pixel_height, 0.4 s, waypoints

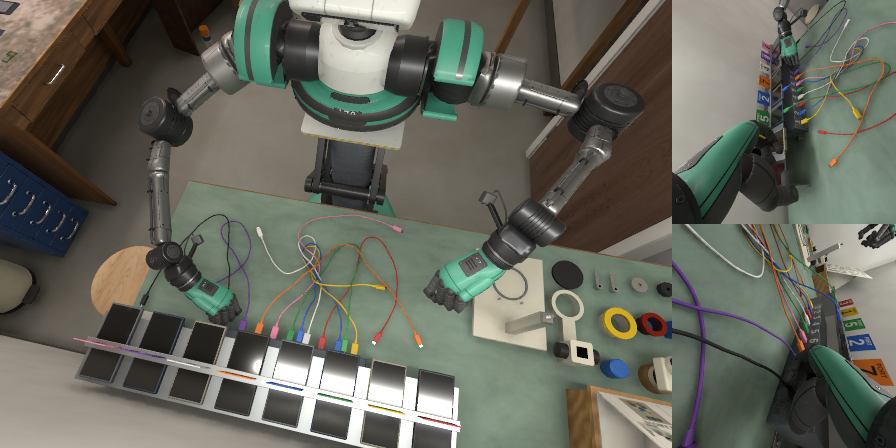R -291 880 144, -8 86 -50, 98 -3 -20, 0, tips 17 37 107, 19 56 106, 7 43 74, -10 40 66, -21 39 60. L 226 677 148, 8 93 -36, 97 0 23, 14, tips 17 -26 106, 17 -68 108, 6 -44 75, -10 -40 66, -21 -39 60. Base. Camera 909, 0 91 42, 100 0 0

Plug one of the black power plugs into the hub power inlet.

R220321029499501500501t500501499i498505506m500500500r500500500l501500499 L450299230500500500501t499501500i500500500m500500499r500500499l500499499 B500500500
